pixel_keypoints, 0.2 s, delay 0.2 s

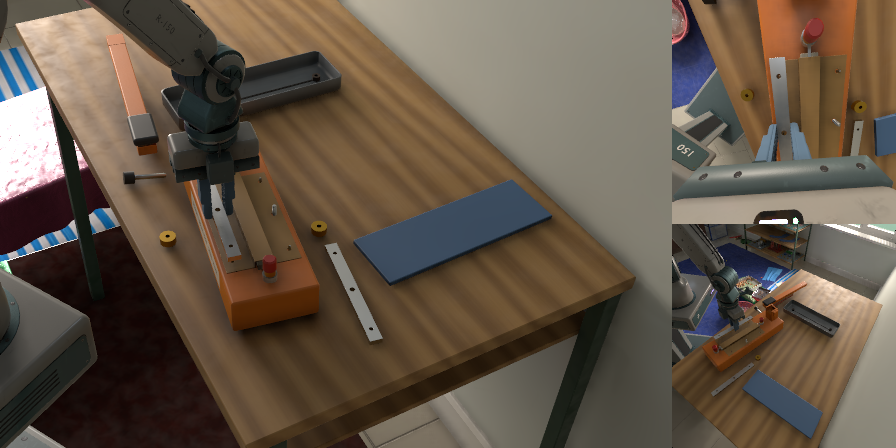R -163 -24 1223, -4 73 68, 94 -19 27, 17. Base. Camera 909, 4 -74 -68

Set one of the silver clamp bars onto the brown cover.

R378380506375483508388480504 B500500500
